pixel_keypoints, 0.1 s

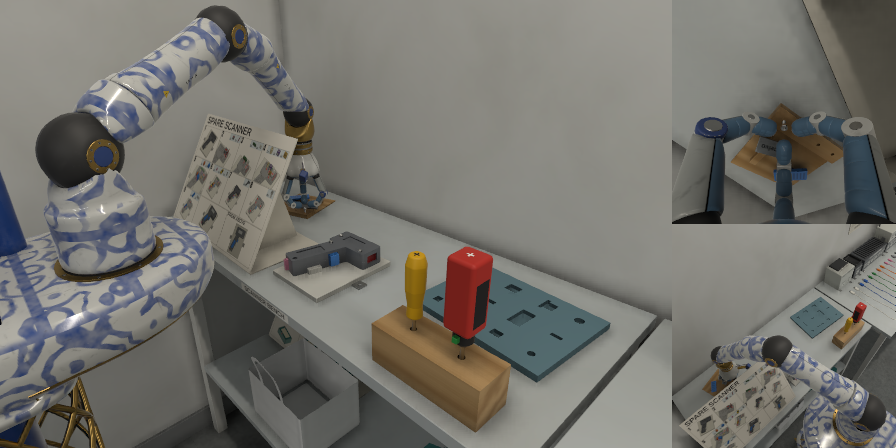R -83 -48 1253, 4 91 42, -92 -14 38, 20, tips 0 -18 132, 16 9 132, -16 9 133. Base. Camera 1303, -5 -91 -42

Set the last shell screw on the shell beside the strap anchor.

R465413503477478502461474504t500500501i500500500m500500500 B500500500
